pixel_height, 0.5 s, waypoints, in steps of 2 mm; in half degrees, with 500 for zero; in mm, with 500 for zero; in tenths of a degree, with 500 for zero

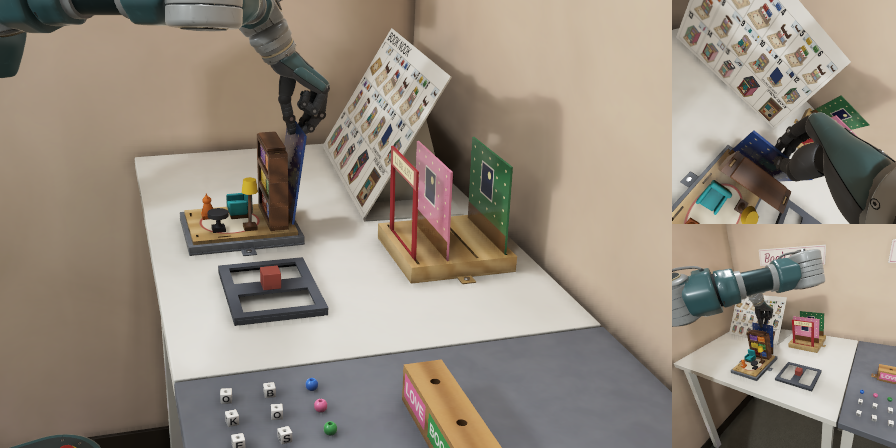R -61 475 1506, -14 99 -4, 93 15 35, 0, tips 15 39 124, 24 54 125, 6 52 125, -10 43 56, -22 42 51. Base. Camera 1462, 0 40 92, 100 -1 0

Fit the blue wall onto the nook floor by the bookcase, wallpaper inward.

R283127494502500486501t501515494i498493498m499490494r500499500l500500500 B500500500
